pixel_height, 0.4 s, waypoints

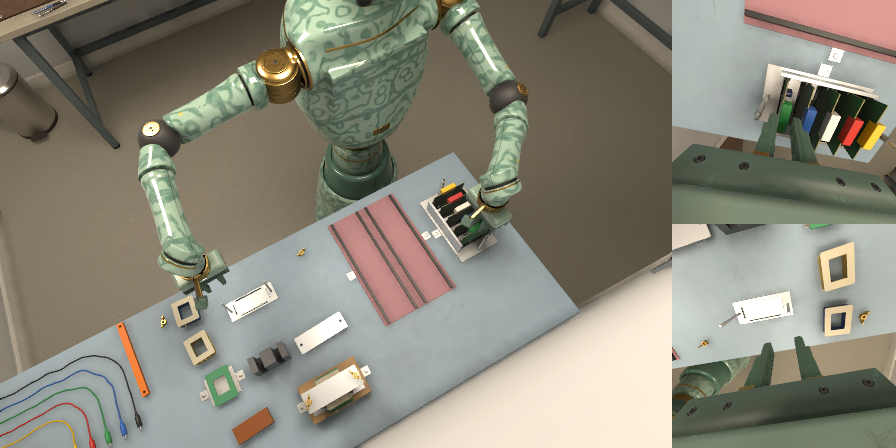R -368 1020 314, 0 100 1, -86 1 -50, 30. L 306 1069 479, 1 100 -1, -47 1 88, 19. Base. Camera 1175, -6 91 42, 100 7 0

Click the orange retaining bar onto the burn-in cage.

R214283155 L493203156496500509507 B500501500
